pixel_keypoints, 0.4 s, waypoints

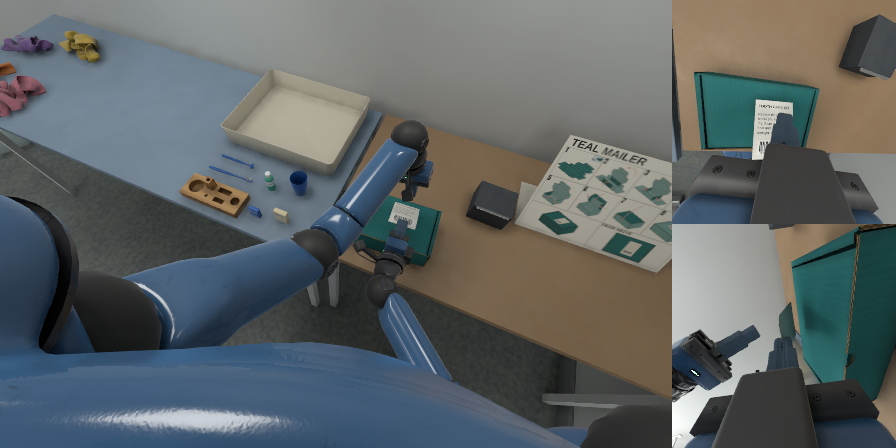R 182 4 826, 35 -67 65, -9 67 74, 0. L 213 -92 829, 26 40 88, 90 24 -37, 0. Base. Camera 1671, 0 -49 -87

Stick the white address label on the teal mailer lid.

R552559550561510549560513542 L569435567574467559568465558 B500500500
